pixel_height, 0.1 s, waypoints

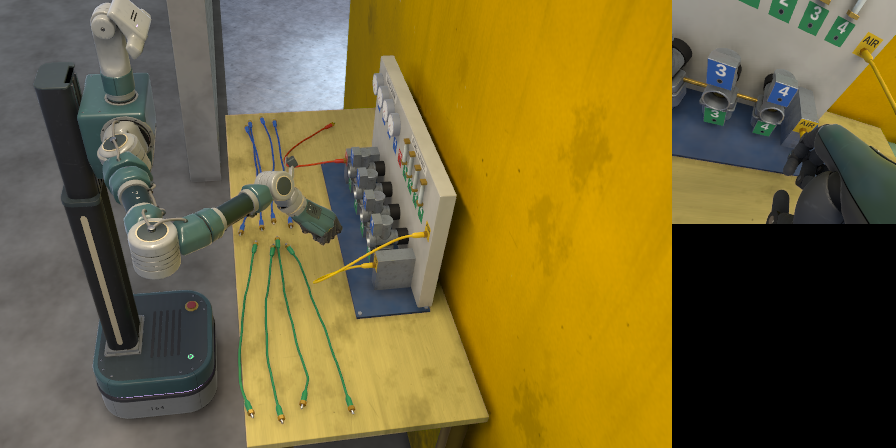R 14 1155 1197, 3 98 20, 99 0 -17, 8, tips 17 31 106, 18 63 108, 6 43 74, -10 40 66, -22 39 59. Base. Camera 1295, 3 68 73, 100 -5 0

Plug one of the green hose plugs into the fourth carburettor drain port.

R309239105502465500501t499500500i500499500m500500500r500500500l500500500 B500500500
